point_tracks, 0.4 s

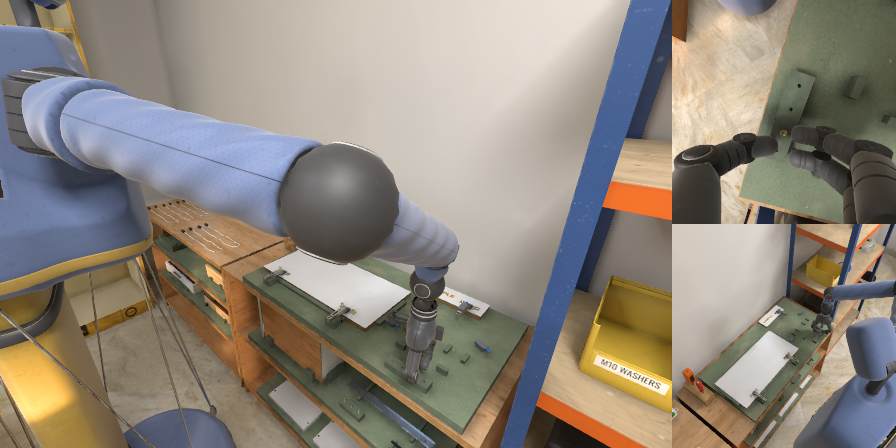R 206 372 851, 1 91 41, 49 -36 80, 13, tips 0 -19 158, 15 18 160, -15 17 160. Base. Camera 751, -1 -91 -40
0: (420.1, 331.9, 0.802)
1: (413.8, 373.2, 0.837)
2: (417.6, 364.0, 0.864)
3: (0.000, -0.019, 0.158)
4: (0.015, 0.018, 0.160)
5: (-0.015, 0.017, 0.160)
base: (0.000, 0.000, 0.000)

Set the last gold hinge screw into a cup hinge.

0: (419.5, 337.6, 0.811)
1: (413.3, 378.3, 0.846)
2: (417.1, 369.0, 0.873)
3: (0.000, -0.018, 0.158)
4: (0.015, 0.017, 0.160)
